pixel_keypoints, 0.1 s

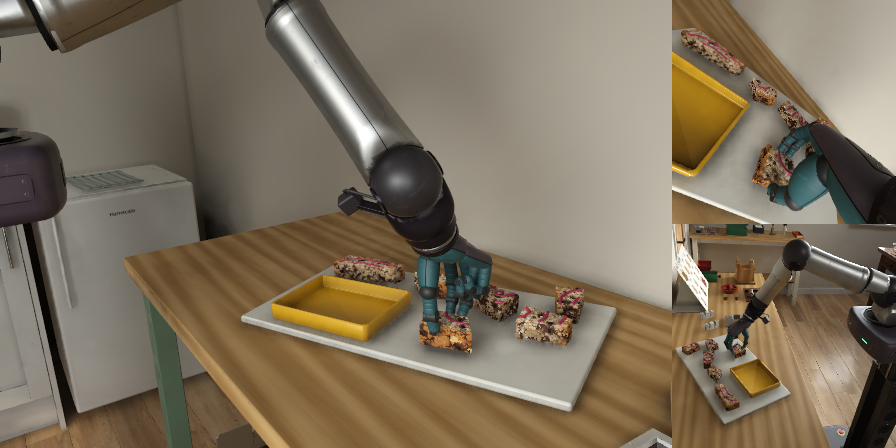R 148 123 760, 6 96 27, 62 -25 74, 46, tips 15 16 124, 24 77 126, 6 77 125, -10 40 63, -21 39 57. Camera 386, -6 -96 -27

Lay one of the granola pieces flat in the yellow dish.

R604475493595614502614595486t500508499i499494499m500495499r500500497l501501498
